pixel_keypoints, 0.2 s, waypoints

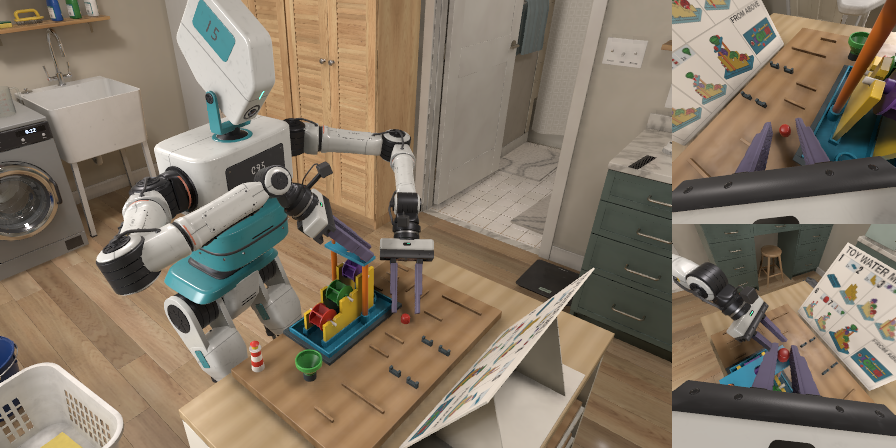R 63 59 1071, 73 55 42, 12 50 -86, 21. L 167 201 1172, -4 97 -25, -100 -2 9, 42. Camera 832, -3 -86 -51

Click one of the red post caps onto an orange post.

R488494500525529505530549495 L569557502555631502581632502
